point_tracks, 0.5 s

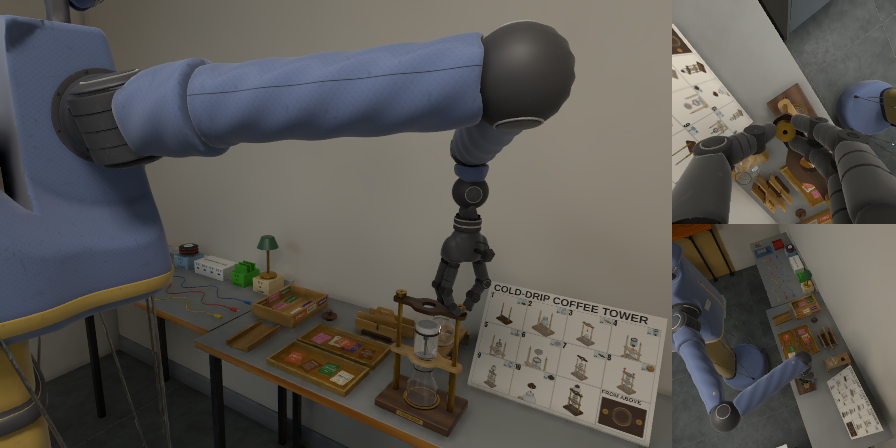R 289 185 1017, -1 97 25, -95 7 -31, 16, tips 0 -21 176, 15 18 178, -15 17 178. Base. Camera 735, 2 -97 -25
0: (463.8, 253.4, 0.987)
1: (466.2, 301.5, 1.022)
2: (452.8, 303.5, 1.011)
3: (0.000, -0.021, 0.176)
4: (0.015, 0.018, 0.178)
5: (-0.015, 0.017, 0.178)
base: (0.000, 0.000, 0.000)

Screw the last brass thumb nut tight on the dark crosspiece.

0: (464.2, 253.9, 0.984)
1: (464.1, 304.3, 1.008)
2: (455.2, 301.9, 1.020)
3: (0.000, -0.008, 0.171)
4: (0.015, 0.007, 0.174)
5: (-0.015, 0.008, 0.174)
